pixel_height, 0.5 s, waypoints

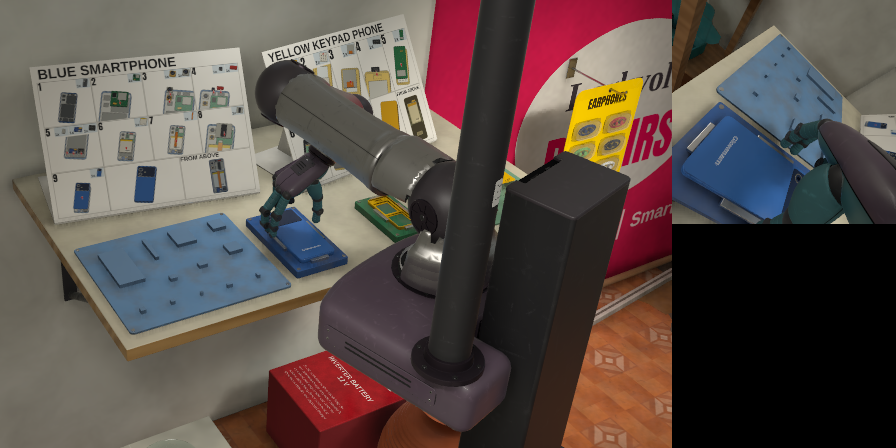R -9 1003 1604, -4 100 5, -85 -1 -53, 84, tips 15 -3 124, 24 97 125, 6 97 125, -10 41 65, -22 40 58. Base. Camera 1042, 4 53 85, 100 -7 0

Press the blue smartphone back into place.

R318218039493500496500t500499500i500500500m500500500r500500501l501499501
